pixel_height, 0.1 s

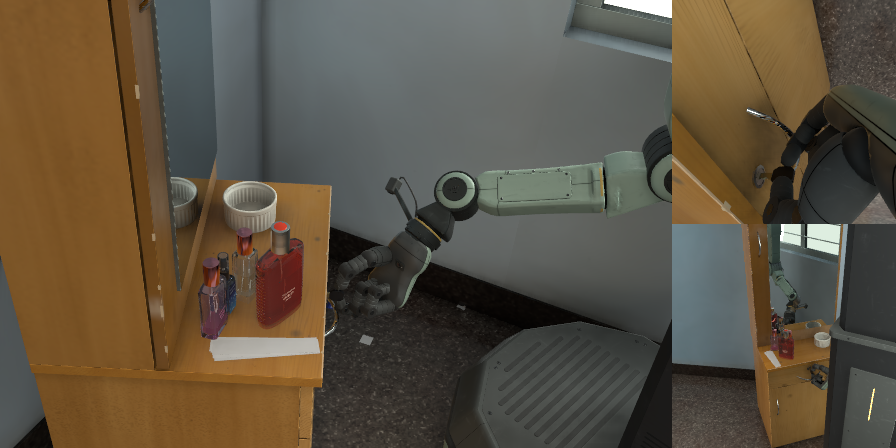R 44 892 965, -82 0 -58, 2 100 -4, 6, tips 22 37 128, 24 72 131, 8 54 76, -14 52 67. Camera 967, 3 61 79, 100 -5 0

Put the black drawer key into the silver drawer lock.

R335296075500510500494t501505498i501494497m500500500r500500500
